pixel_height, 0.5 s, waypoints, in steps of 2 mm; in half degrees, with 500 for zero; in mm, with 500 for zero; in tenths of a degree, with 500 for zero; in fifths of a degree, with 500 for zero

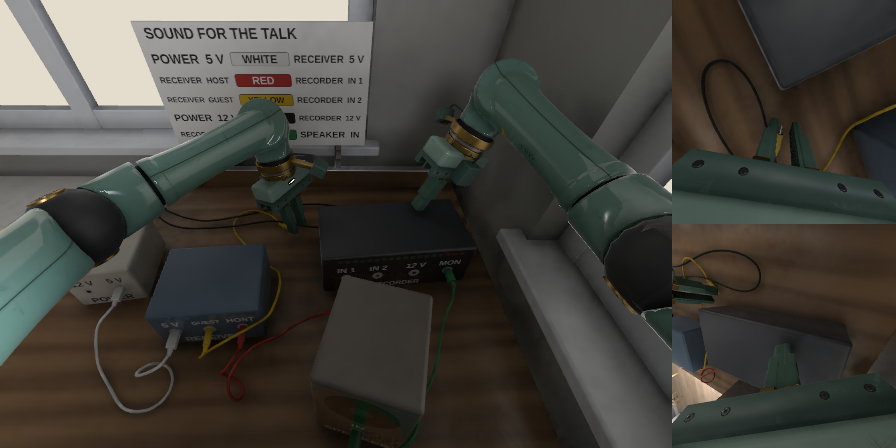R 154 371 429, -39 92 -5, 84 38 40, 0. L -81 449 453, 18 98 -11, -55 1 -84, 17. Base. Head 13 45. Camera 1263, 0 70 71, 100 0 0

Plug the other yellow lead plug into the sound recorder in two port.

R419202446 L297231395500498501500 B500500500
